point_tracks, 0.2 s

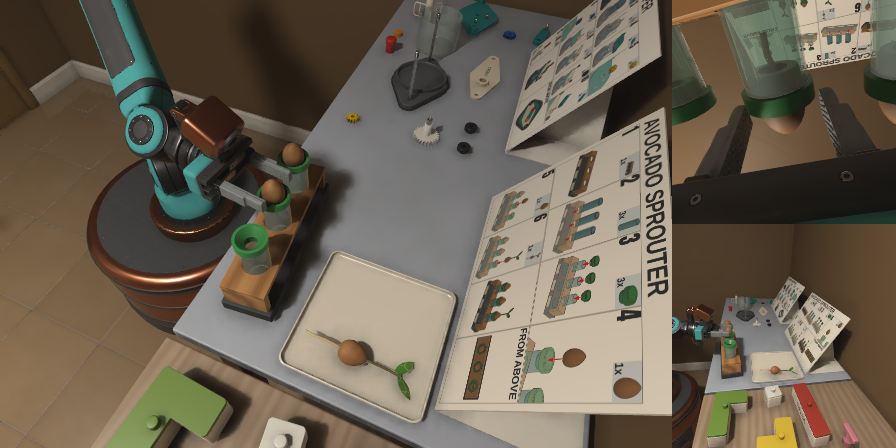R -98 -54 621, 87 42 -27, 50 -69 52, 58. Camera 1474, 1 -60 -80
0: (208.2, 157.8, 0.654)
1: (254.9, 204.7, 0.601)
2: (284.8, 171.4, 0.642)

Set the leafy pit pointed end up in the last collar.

0: (199.1, 152.7, 0.657)
1: (244.7, 198.8, 0.604)
2: (275.2, 166.0, 0.644)
